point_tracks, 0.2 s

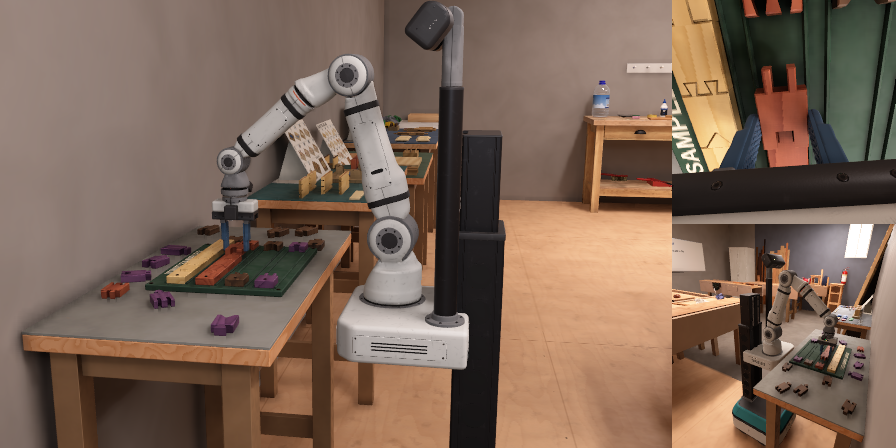R -259 57 1923, 0 98 21, 99 3 -17, 43. Base. Camera 505, 0 -98 -21
0: (233.9, 199.5, 1.898)
1: (223.7, 244.4, 1.929)
2: (247.0, 245.4, 1.918)
base: (0.000, 0.000, 0.000)

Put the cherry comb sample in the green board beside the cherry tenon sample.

0: (234.0, 201.5, 1.899)
1: (225.4, 246.4, 1.929)
2: (245.4, 247.3, 1.920)
